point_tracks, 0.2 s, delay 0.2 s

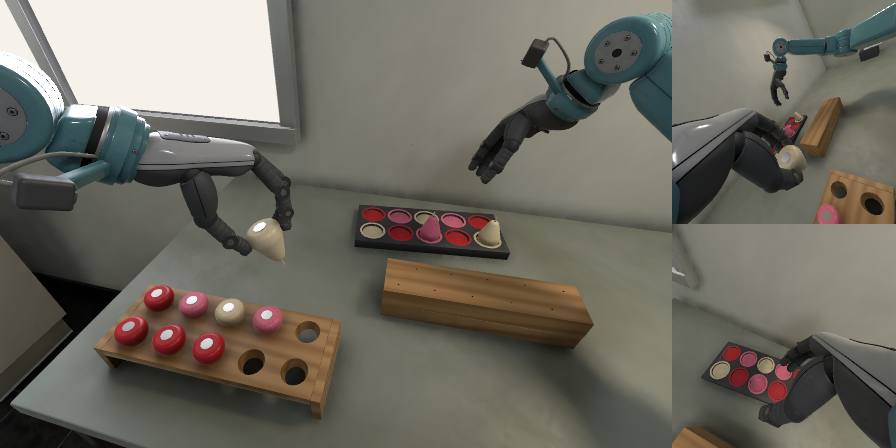R 245 -90 531, -49 77 41, 21 -35 91, 66, tips 15 6 124, 21 87 125, 4 87 126. L -83 7 353, 34 75 57, -74 58 -32, 33, tips 15 -22 124, 24 -70 125, 7 -70 125. Base. Head -16 38. Camera 441, 0 -79 -61
0: (535.1, 102.3, 0.482)
1: (487.4, 174.2, 0.491)
2: (476.5, 164.3, 0.570)
3: (0.015, 0.006, 0.124)
4: (0.021, 0.087, 0.125)
5: (0.004, 0.087, 0.126)
10: (197.4, 130.4, 0.285)
11: (240.6, 243.6, 0.345)
12: (279.9, 215.3, 0.362)
13: (0.015, -0.022, 0.124)
14: (0.024, -0.070, 0.125)
15: (0.007, -0.070, 0.125)
base: (0.000, 0.000, 0.000)
head: (-0.281, 0.662)

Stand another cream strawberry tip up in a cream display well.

0: (530.9, 107.9, 0.485)
1: (473.9, 163.5, 0.473)
2: (460.5, 162.6, 0.556)
3: (0.015, 0.007, 0.124)
4: (0.021, 0.088, 0.125)
5: (0.004, 0.088, 0.126)
10: (193.9, 95.3, 0.308)
11: (269.5, 192.7, 0.363)
12: (290.1, 168.0, 0.373)
13: (0.016, -0.038, 0.120)
14: (0.023, -0.062, 0.123)
15: (0.007, -0.063, 0.122)
head: (-0.283, 0.660)
